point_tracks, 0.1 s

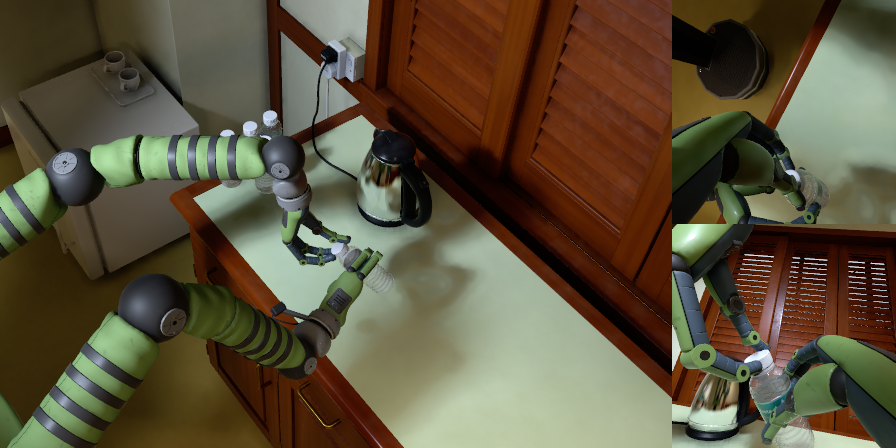R 47 91 1733, 32 -30 90, 56 -70 -43, 48, tips 17 13 147, 21 76 144, 5 75 144. L 1 43 1692, 74 45 50, 66 -63 -40, 26, tips 20 -21 147, 23 -62 144, 6 -62 143. Camera 2317, 3 -65 -76
0: (339.8, 290.9, 1.625)
1: (348.8, 280.3, 1.748)
2: (368.4, 257.1, 1.719)
3: (0.017, 0.013, 0.147)
4: (0.021, 0.076, 0.144)
5: (0.005, 0.075, 0.144)
10: (288.1, 217.5, 1.631)
11: (343.3, 237.7, 1.683)
12: (327.5, 252.6, 1.701)
13: (0.020, -0.021, 0.147)
14: (0.023, -0.062, 0.144)
15: (0.006, -0.062, 0.143)

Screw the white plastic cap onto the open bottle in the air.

0: (339.7, 290.5, 1.624)
1: (350.6, 277.6, 1.744)
2: (365.7, 259.6, 1.722)
3: (0.016, 0.032, 0.148)
4: (0.021, 0.059, 0.140)
5: (0.006, 0.069, 0.143)
10: (289.1, 217.6, 1.633)
11: (341.7, 241.2, 1.685)
12: (330.7, 250.4, 1.700)
13: (0.015, -0.049, 0.146)
14: (0.021, -0.045, 0.139)
15: (0.006, -0.054, 0.140)
